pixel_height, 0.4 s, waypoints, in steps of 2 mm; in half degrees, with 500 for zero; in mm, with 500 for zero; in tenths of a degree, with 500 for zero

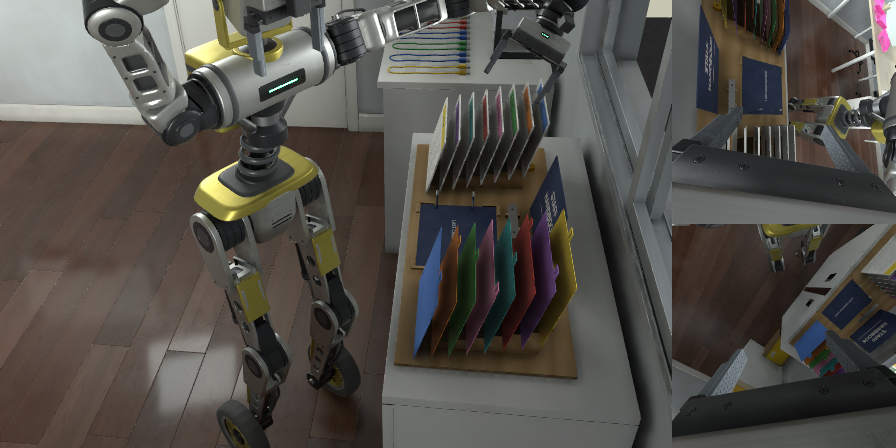R -100 497 1072, 0 100 0, 74 0 67, 110. L 331 710 1344, -55 73 -41, -83 -43 35, 110. Base. Camera 1894, -3 62 78, 100 5 0

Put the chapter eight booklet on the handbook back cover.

R289054698 L515085581511475512500 B500500500
